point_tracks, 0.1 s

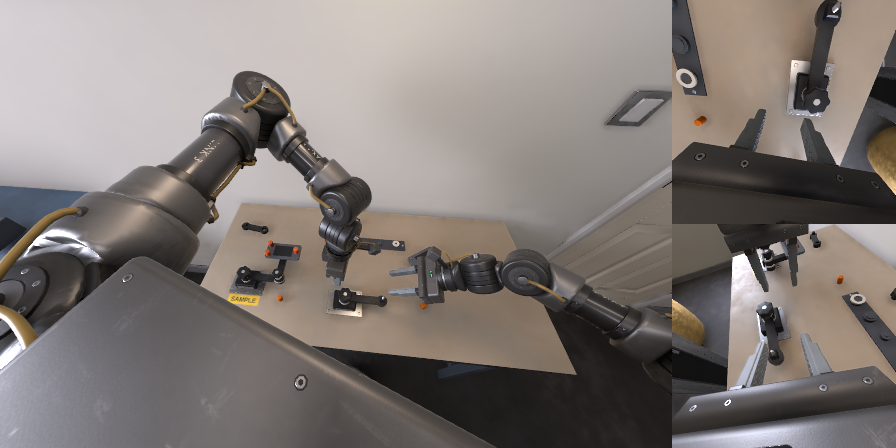R 161 162 620, -80 24 54, 18 -77 61, 46. L 11 143 652, 0 62 78, -24 76 -60, 49. Head 25 52. Camera 706, 0 -62 -78
0: (439.0, 276.8, 0.555)
1: (392.9, 293.2, 0.600)
2: (393.4, 270.9, 0.640)
10: (339.1, 250.2, 0.558)
11: (335.8, 282.9, 0.631)
12: (341.4, 261.6, 0.673)
head: (0.440, 0.900)

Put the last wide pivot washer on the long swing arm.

0: (424.0, 264.2, 0.582)
1: (380.0, 275.6, 0.637)
2: (384.5, 256.3, 0.676)
10: (330.2, 231.9, 0.595)
11: (328.0, 264.9, 0.668)
12: (333.8, 245.8, 0.710)
